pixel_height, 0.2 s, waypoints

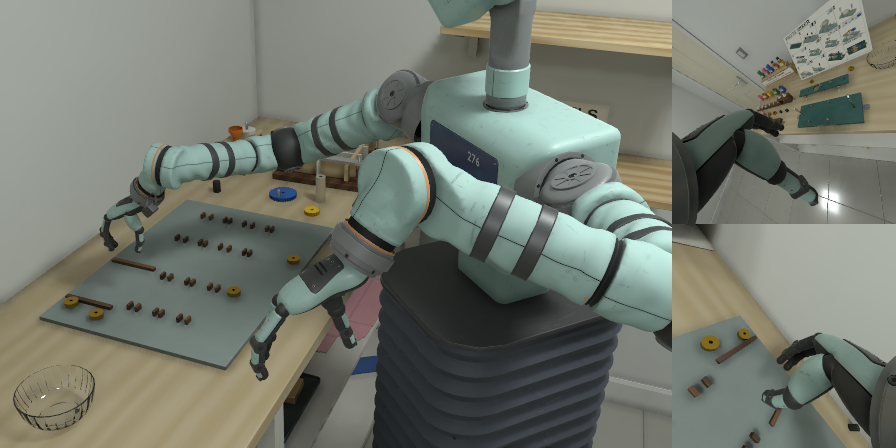R -399 714 1211, 0 100 0, -98 0 22, 40, tips 13 14 104, 20 65 105, 5 66 105. L -23 466 584, 0 100 0, 91 0 42, 81, tips 13 10 103, 18 -89 104, 3 -90 105. Base. Camera 828, 1 48 88, 100 -2 0

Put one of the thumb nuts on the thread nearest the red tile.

R107258112500484500501t500500500i500500500m500500500 L305351361 B500500500
